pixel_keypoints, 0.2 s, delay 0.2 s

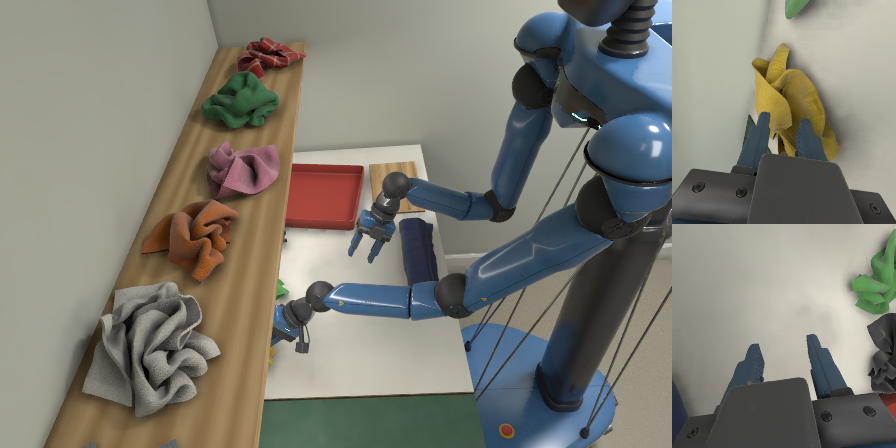R 71 84 1370, -39 82 41, -92 -33 -21, 50. L -204 302 1242, -75 57 32, 63 49 61, 31. Base. Camera 1855, -8 -73 -68

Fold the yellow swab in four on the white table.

R542491500 L453641503427683503412672503 B500500500
